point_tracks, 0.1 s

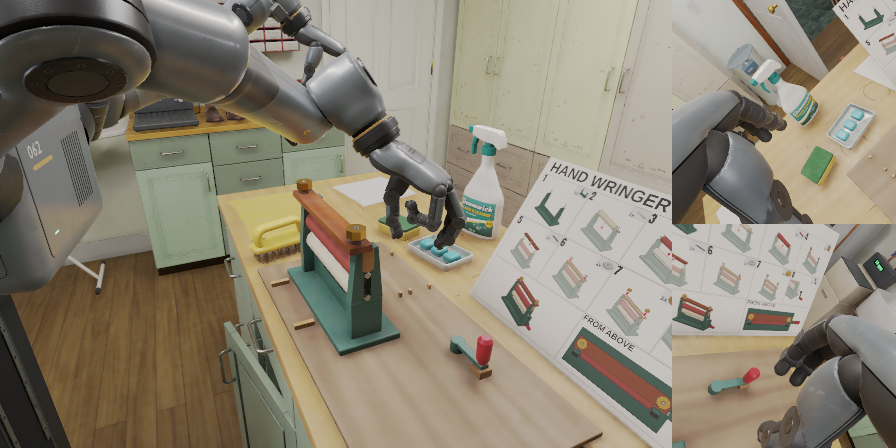R 118 12 620, 2 91 42, 92 14 -35, 46, tips 16 15 123, 26 78 125, 6 78 124, -13 40 66. L -11 -271 912, 2 91 42, -98 10 -16, 96, tips 17 13 122, 29 -106 123, 6 -107 125, -18 -107 121. Base. Camera 503, -2 -91 -42
0: (424.2, 147.9, 0.570)
1: (395.8, 227.9, 0.632)
2: (442.1, 235.0, 0.609)
3: (0.016, 0.015, 0.123)
4: (0.026, 0.078, 0.125)
5: (0.006, 0.078, 0.124)
6: (-0.013, 0.040, 0.066)
10: (327.7, 28.6, 0.862)
11: (301.6, 93.4, 0.903)
12: (356.8, 90.5, 0.921)
13: (0.017, 0.013, 0.122)
14: (0.029, -0.106, 0.123)
15: (0.006, -0.107, 0.125)
16: (-0.018, -0.107, 0.121)
base: (0.000, 0.000, 0.000)

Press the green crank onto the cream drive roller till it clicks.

0: (454.9, 177.0, 0.569)
1: (423.5, 255.5, 0.628)
2: (471.3, 261.0, 0.611)
4: (0.026, 0.078, 0.124)
10: (327.6, 28.6, 0.862)
11: (301.5, 93.3, 0.903)
12: (356.6, 90.5, 0.922)
